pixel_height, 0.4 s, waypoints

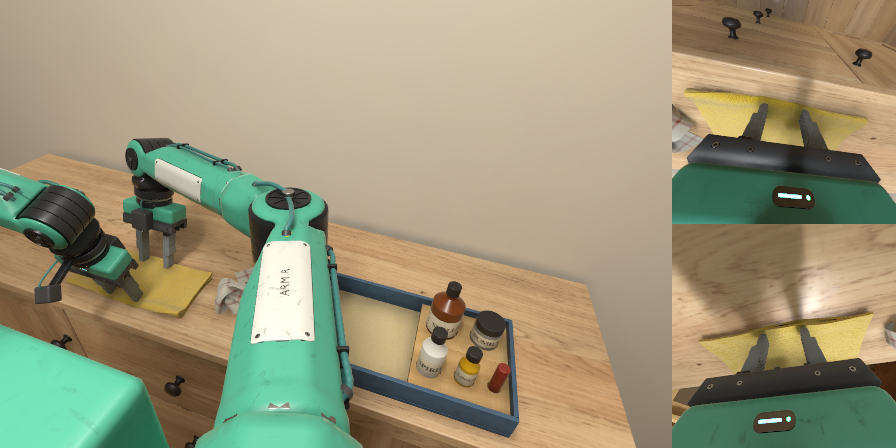R -333 538 600, -7 96 -25, 95 -1 -30, 47. L -361 540 510, 8 96 25, -95 0 30, 47. Base. Camera 561, 4 58 81, 100 -7 0

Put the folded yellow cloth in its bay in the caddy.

R156259018500500500500 L122291016500500500500
